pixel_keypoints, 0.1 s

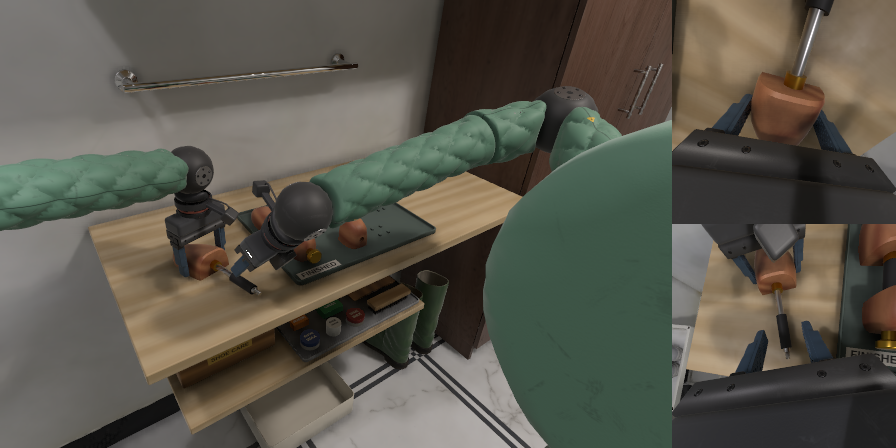R -161 72 767, -54 44 72, 60 -39 69, 48. L -282 76 871, -5 85 53, -60 40 -69, 83. Base. Camera 546, 4 -85 -52

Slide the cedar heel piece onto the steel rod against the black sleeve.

R455488507407548496446516519 L359479501348568505384538497 B500500500
